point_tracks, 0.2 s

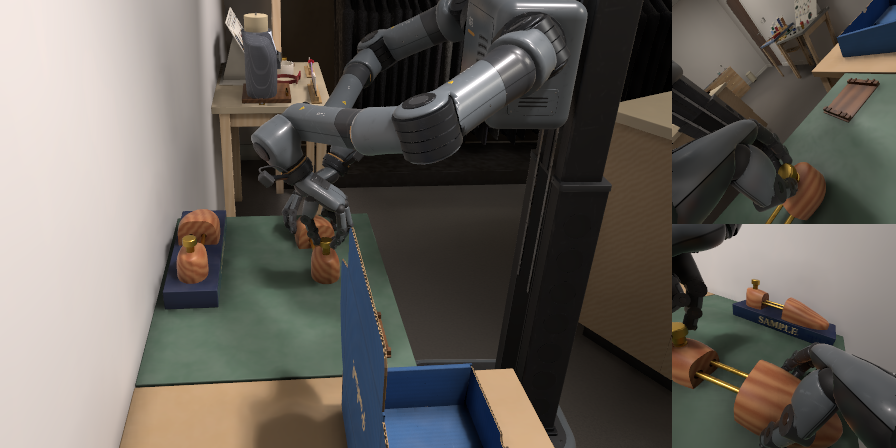R -51 4 1459, 6 100 5, -99 6 -16, 76, tips 17 1 124, 28 93 125, 6 94 125, -17 92 121. L -20 31 1283, -2 89 46, -99 -9 13, 17, tips 18 -30 123, 25 -64 124, 6 -62 124, -14 -43 56. Base. Camera 703, 2 -89 -46
0: (309.5, 171.9, 1.453)
1: (333.6, 223.6, 1.466)
2: (291.4, 226.3, 1.451)
3: (0.017, 0.001, 0.124)
4: (0.028, 0.093, 0.125)
5: (0.006, 0.094, 0.125)
6: (-0.017, 0.092, 0.121)
10: (325.9, 183.3, 1.228)
11: (315.9, 237.5, 1.285)
12: (334.0, 239.2, 1.281)
13: (0.018, -0.030, 0.123)
14: (0.025, -0.064, 0.124)
15: (0.006, -0.062, 0.124)
16: (-0.014, -0.043, 0.056)
base: (0.000, 0.000, 0.000)

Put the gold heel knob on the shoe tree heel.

0: (309.5, 172.1, 1.453)
1: (330.3, 224.0, 1.465)
2: (294.7, 226.3, 1.452)
3: (0.020, 0.036, 0.121)
4: (0.028, 0.074, 0.125)
5: (0.006, 0.083, 0.124)
6: (-0.019, 0.087, 0.121)
10: (325.9, 183.1, 1.229)
11: (319.9, 237.7, 1.286)
12: (330.4, 239.0, 1.282)
13: (0.019, -0.051, 0.115)
14: (0.024, -0.053, 0.121)
15: (0.006, -0.052, 0.120)
16: (-0.013, -0.042, 0.056)
